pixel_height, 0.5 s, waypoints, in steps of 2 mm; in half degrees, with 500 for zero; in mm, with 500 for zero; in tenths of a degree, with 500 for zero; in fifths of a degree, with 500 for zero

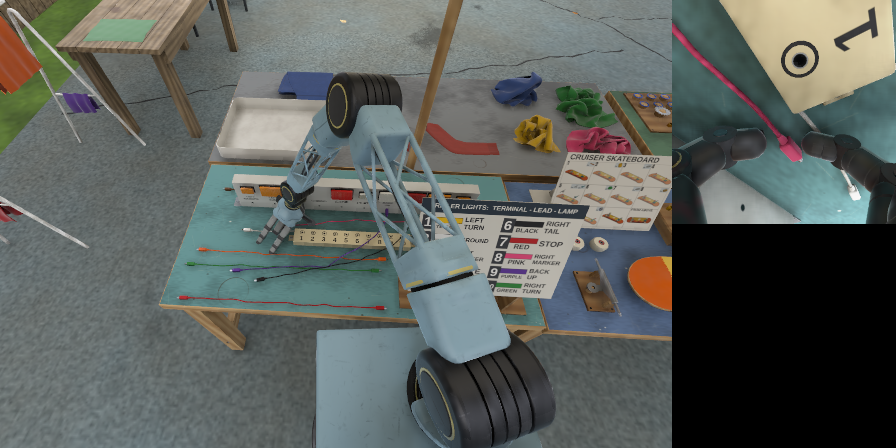R -196 1053 689, -26 96 11, -56 -5 -83, 30, tips 0 -27 157, 30 125 156, 0 26 160, -30 125 157. Base. Head -2 57. Camera 1908, 0 83 55, 100 0 0

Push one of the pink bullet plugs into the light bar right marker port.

R285224427500500500487t500506501i500499500m500491500r500500500 B500500500 E500500
